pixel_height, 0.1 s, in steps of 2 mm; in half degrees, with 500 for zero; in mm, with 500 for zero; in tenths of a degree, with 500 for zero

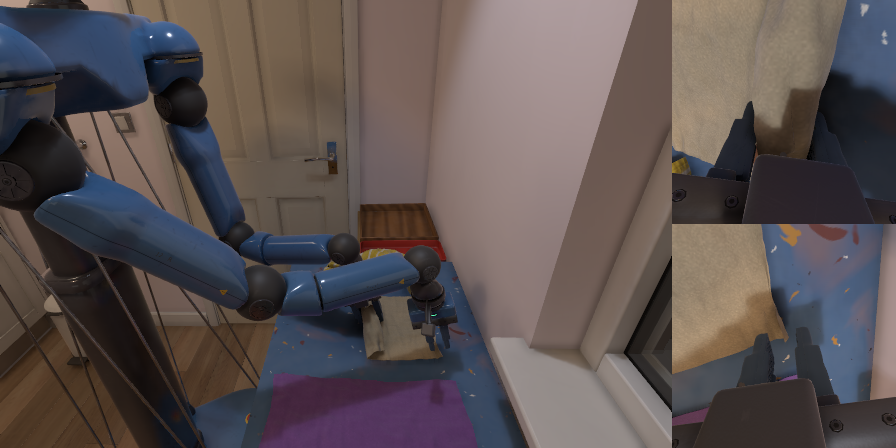R 205 635 572, 24 97 -1, 97 -24 -6, 22. L 59 662 685, 28 96 0, -96 28 2, 41. Base. Camera 1504, -2 48 87, 100 5 0

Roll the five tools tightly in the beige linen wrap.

R437341434 L369316421500500497497 B500500500
